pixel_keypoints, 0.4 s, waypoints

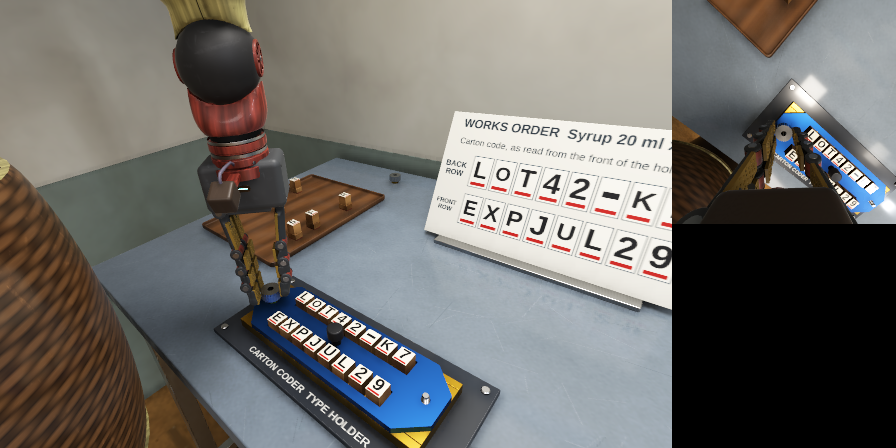R -92 79 500, 9 87 48, 100 -9 -2, 26. Base. Camera 370, -9 -87 -49

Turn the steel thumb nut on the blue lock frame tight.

R416467502429580515437589489 B501500500
